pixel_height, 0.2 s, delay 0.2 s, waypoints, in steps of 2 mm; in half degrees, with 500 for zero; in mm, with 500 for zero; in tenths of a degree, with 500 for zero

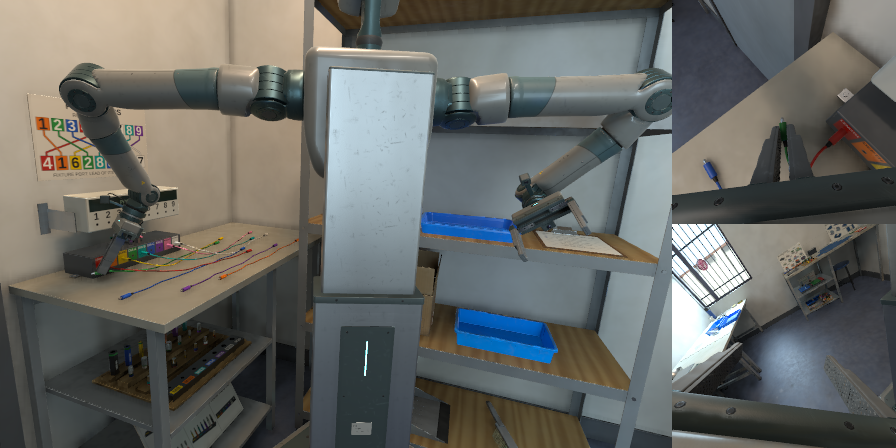R 507 187 804, -25 33 -91, -69 60 41, 128. L -690 383 1040, -39 87 -30, -62 0 79, 10. Base. Camera 1235, 1 20 98, 100 -4 0

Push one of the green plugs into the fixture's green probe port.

R552242524500500500500 L108251452500521500490 B500500500
